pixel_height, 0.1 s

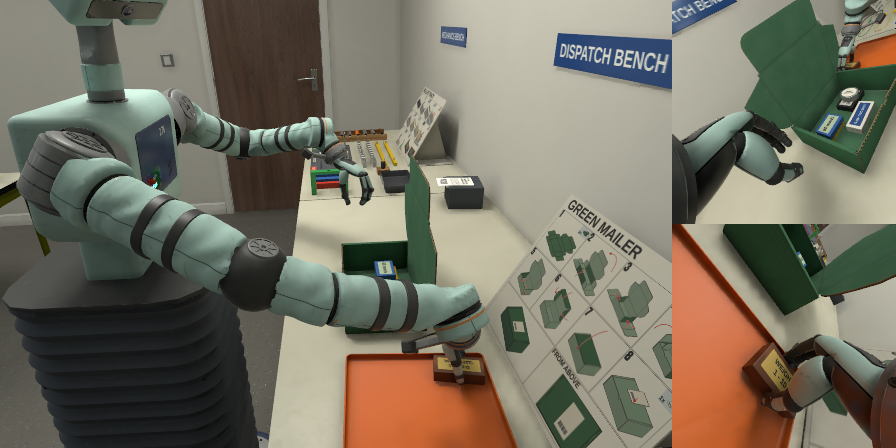R 186 566 626, 19 98 -7, 15 4 99, 40, tips 13 13 105, 18 65 105, 4 65 105. L 28 423 1082, 1 97 -26, -92 11 38, 25, tips 13 -20 104, 17 -58 106, 3 -58 105. Base. Camera 585, -2 41 91, 100 5 0

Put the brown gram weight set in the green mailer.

R458360033500500500485t501519496i500487498m500492498 L354200162500500500499t500500500i500499499m500499500 B500500500
